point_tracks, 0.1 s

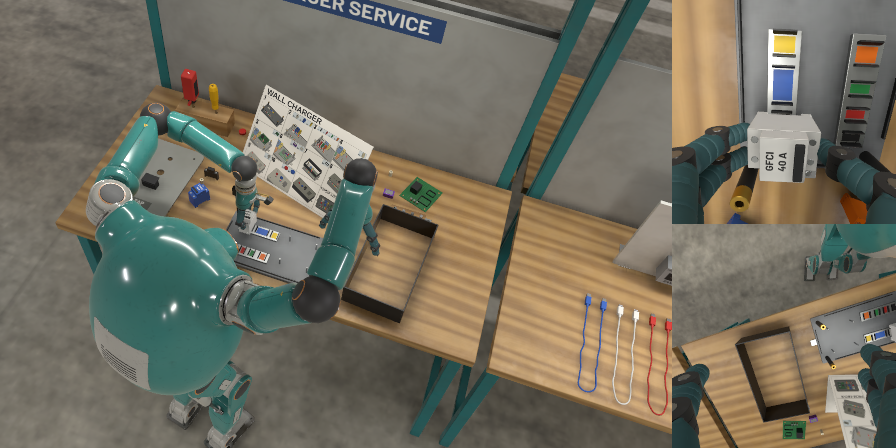R 35 28 1603, -8 58 81, -83 -49 27, 126, tips 0 -75 146, 12 74 147, -12 74 147. L -275 -20 2029, -8 58 81, -32 76 -57, 51, tips 0 34 145, 12 -34 146, -12 -34 146. Base. Camera 1737, 8 -58 -81
0: (354.1, 205.4, 1.505)
1: (374.3, 249.4, 1.583)
2: (324.6, 220.0, 1.622)
3: (0.000, -0.075, 0.146)
4: (0.012, 0.074, 0.147)
5: (-0.012, 0.074, 0.147)
10: (245.0, 192.6, 1.932)
11: (241.8, 225.1, 2.009)
12: (250.8, 208.0, 2.049)
13: (0.000, 0.034, 0.145)
14: (0.012, -0.034, 0.146)
15: (-0.012, -0.034, 0.146)
base: (0.000, 0.000, 0.000)

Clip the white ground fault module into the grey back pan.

10: (244.4, 192.6, 1.935)
11: (242.4, 223.2, 2.016)
12: (249.4, 209.7, 2.048)
13: (0.000, -0.012, 0.122)
14: (0.012, 0.004, 0.132)
15: (-0.012, 0.004, 0.132)
